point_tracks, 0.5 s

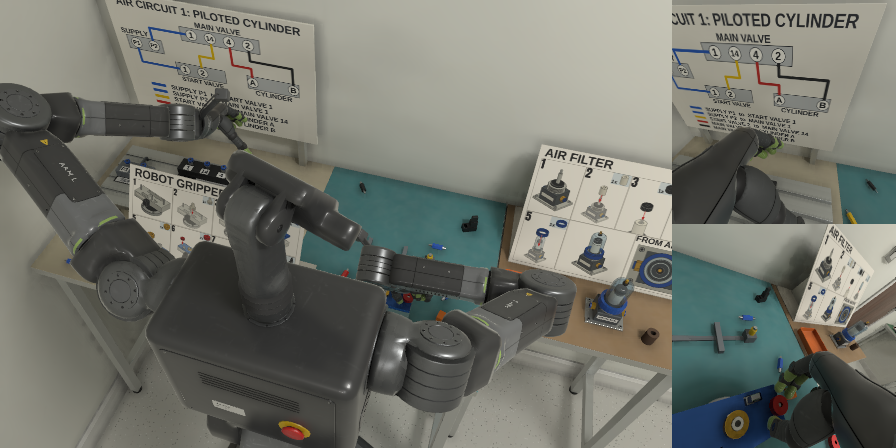R 162 158 1263, 0 63 77, 89 -35 29, 29, tips 15 24 124, 24 68 126, 6 69 125, -10 41 60, -22 40 54. L -214 -205 1318, 57 42 71, 22 75 -62, 96, tips 15 12 123, 21 -106 124, 4 -106 125, -13 -107 122, -28 -104 102. Base. Camera 1159, 0 -64 -77
0: (413.7, 262.8, 1.170)
1: (398.3, 298.4, 1.256)
2: (417.1, 290.0, 1.270)
3: (0.015, 0.024, 0.124)
4: (0.024, 0.068, 0.126)
5: (0.006, 0.069, 0.125)
6: (-0.010, 0.041, 0.060)
7: (-0.022, 0.040, 0.054)
10: (205.2, 105.8, 1.234)
11: (246.1, 151.7, 1.282)
12: (240.1, 118.9, 1.354)
13: (0.015, 0.012, 0.123)
14: (0.021, -0.106, 0.124)
15: (0.004, -0.106, 0.125)
16: (-0.013, -0.107, 0.122)
17: (-0.028, -0.104, 0.102)
base: (0.000, 0.000, 0.000)

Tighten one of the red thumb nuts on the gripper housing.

0: (414.0, 261.8, 1.169)
1: (399.5, 298.9, 1.253)
2: (416.5, 287.9, 1.271)
3: (0.015, 0.025, 0.124)
6: (-0.010, 0.041, 0.064)
7: (-0.021, 0.040, 0.058)
10: (205.1, 105.8, 1.234)
11: (246.0, 151.7, 1.283)
12: (240.1, 119.0, 1.355)
